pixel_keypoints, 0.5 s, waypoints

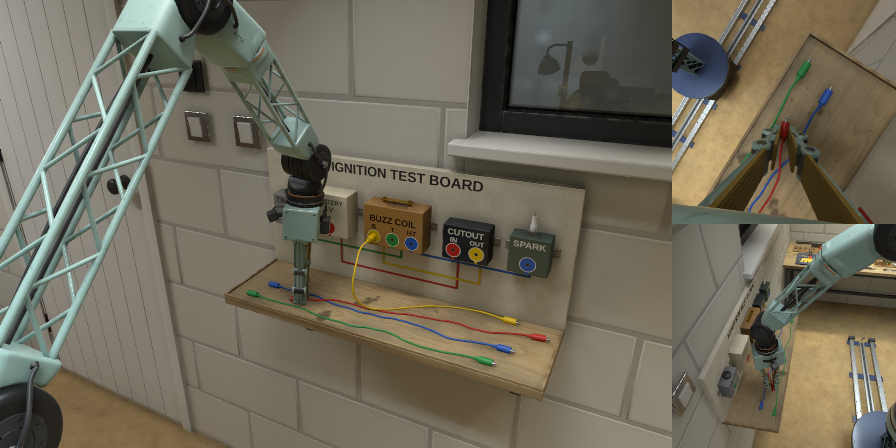R -86 170 1345, -6 92 38, 11 -37 92, 14. Camera 706, -3 -92 -39

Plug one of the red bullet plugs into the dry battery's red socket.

R466521492464591498465585488
